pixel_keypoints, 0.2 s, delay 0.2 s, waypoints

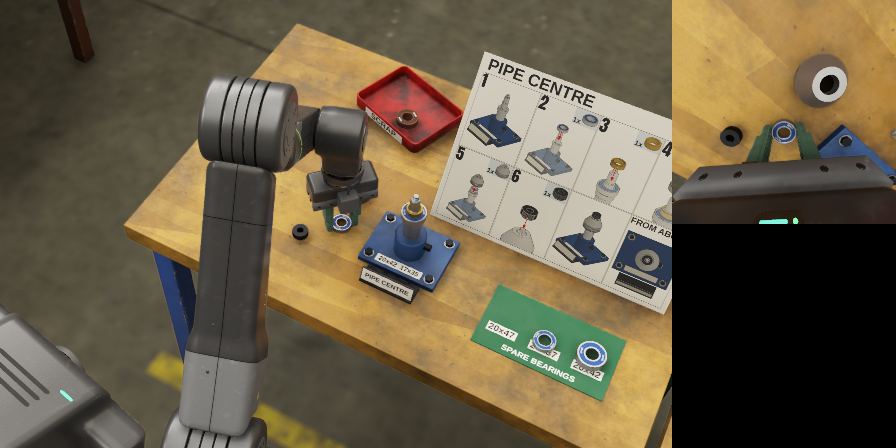R 10 -6 1559, -1 59 81, 96 -22 17, 33. Base. Camera 1266, 1 -59 -81

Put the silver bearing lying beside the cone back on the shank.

R505404478499474481510470477 B500500500
